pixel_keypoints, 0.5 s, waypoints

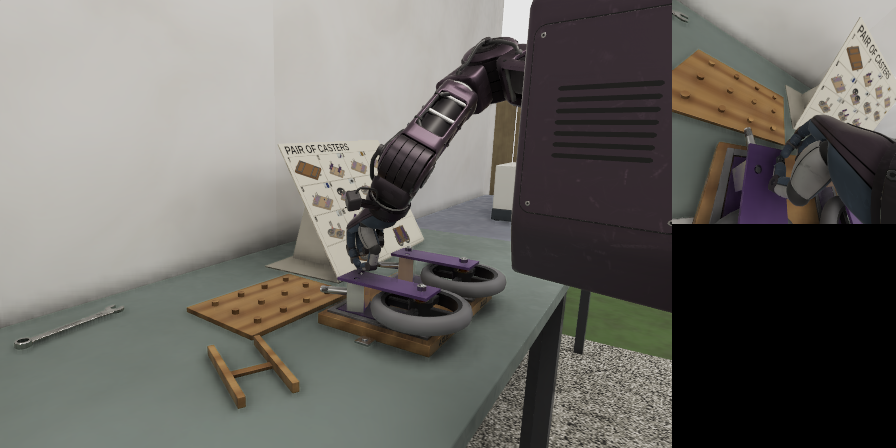R 42 74 749, -1 98 21, -42 -19 89, 4, tips 15 27 90, 15 48 92, 6 38 53, -9 35 47, -18 35 43. Base. Camera 307, 1 -98 -21

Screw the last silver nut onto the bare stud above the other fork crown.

R524458500532569509513567492t499496500i499507500m500499507r500499506l500499504 B500500500
